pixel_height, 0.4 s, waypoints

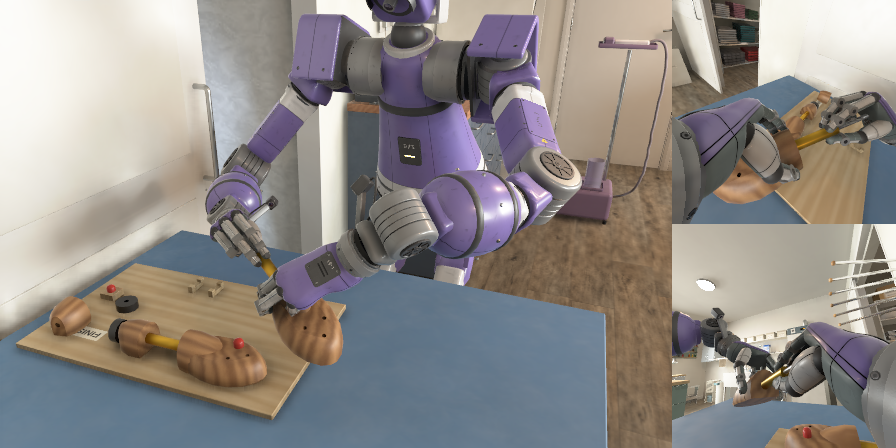R -120 395 750, 55 34 -76, -32 -76 -57, 9, tips 16 32 124, 24 56 125, 6 56 125, -10 42 56. L -73 421 686, -29 74 60, 85 -8 52, 55, tips 15 -11 124, 24 -80 125, 7 -82 126, -10 -43 55. Base. Camera 559, 0 41 91, 100 1 0

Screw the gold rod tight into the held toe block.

R261258164551532429491t503521493i497490497m499490495r500499501 L289292140500501500485t505444478i496532492m499528490r500500500
